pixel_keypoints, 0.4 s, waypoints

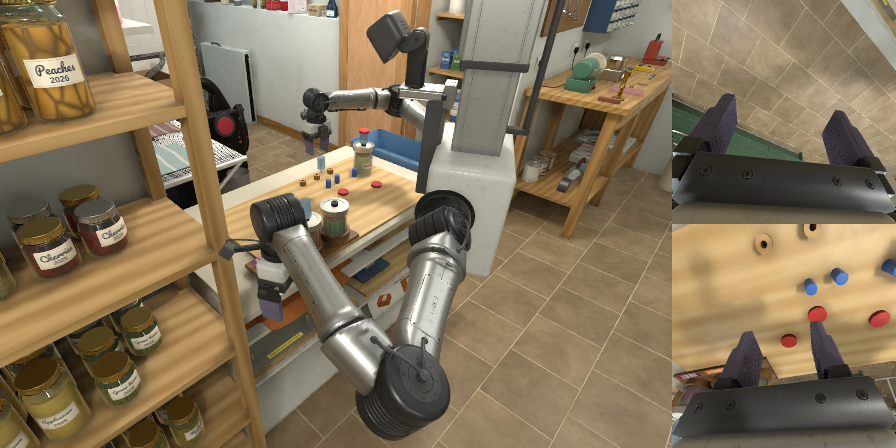R -69 -273 1435, -1 84 55, 77 -35 53, 54. L -98 134 759, 0 83 56, 32 -52 79, 94. Base. Camera 756, 0 -83 -56

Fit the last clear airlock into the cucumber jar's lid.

R483336601476383598491377596 L444528500 B500500500
